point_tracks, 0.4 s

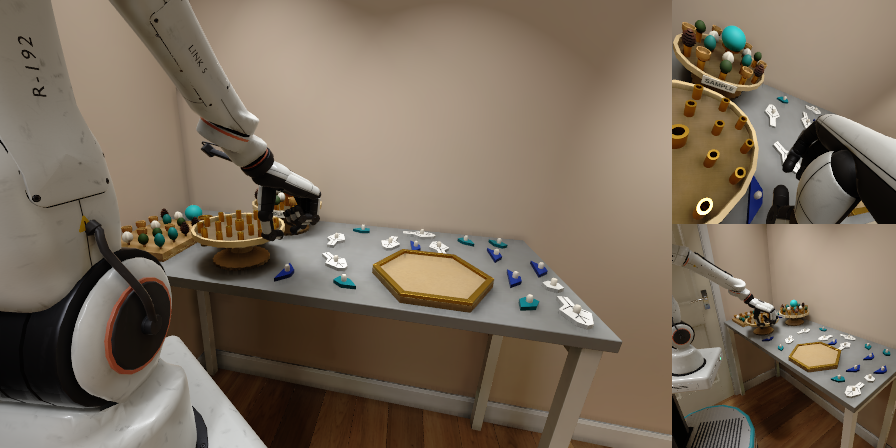R -112 32 727, -1 94 35, 67 -26 70, 10, tips 25 44 155, 25 89 157, 9 62 105, -14 57 94, -30 56 85. Base. Camera 361, 3 -95 -32
0: (284.4, 186.3, 0.685)
1: (281.9, 238.4, 0.717)
2: (291.9, 234.7, 0.738)
3: (0.025, 0.044, 0.155)
4: (0.025, 0.089, 0.157)
5: (0.009, 0.062, 0.105)
6: (-0.014, 0.057, 0.094)
7: (-0.030, 0.056, 0.085)
base: (0.000, 0.000, 0.000)

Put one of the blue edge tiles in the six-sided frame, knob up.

0: (285.0, 197.9, 0.694)
1: (282.4, 248.9, 0.725)
2: (292.3, 245.0, 0.746)
3: (0.024, 0.044, 0.155)
6: (-0.015, 0.058, 0.094)
7: (-0.029, 0.056, 0.085)
